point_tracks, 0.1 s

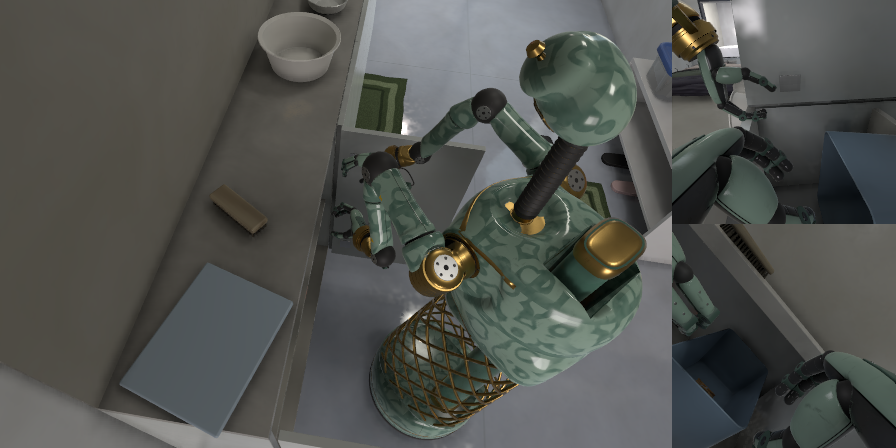R 50 -130 1185, -41 41 81, -89 -37 -26, 38, tips 13 14 104, 18 64 105, 3 65 105. L -1 -1 1130, -74 10 67, -14 95 -29, 38, tips 13 -14 104, 18 -64 105, 3 -65 105. Camera 1198, 5 -56 -83
0: (374.5, 151.7, 1.088)
1: (362.4, 179.8, 1.193)
2: (343.8, 171.3, 1.178)
3: (0.013, 0.014, 0.104)
4: (0.018, 0.064, 0.105)
5: (0.003, 0.065, 0.105)
10: (371.1, 218.0, 1.050)
11: (333.2, 233.2, 1.122)
12: (336.3, 212.3, 1.139)
13: (0.013, -0.014, 0.104)
14: (0.018, -0.064, 0.105)
15: (0.003, -0.065, 0.105)

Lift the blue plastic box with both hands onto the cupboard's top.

0: (373.3, 156.7, 1.103)
1: (361.5, 184.0, 1.208)
2: (343.1, 175.7, 1.193)
4: (0.018, 0.065, 0.105)
5: (0.004, 0.064, 0.105)
10: (370.3, 222.0, 1.065)
11: (332.9, 236.8, 1.137)
12: (336.0, 216.2, 1.154)
15: (0.004, -0.065, 0.105)
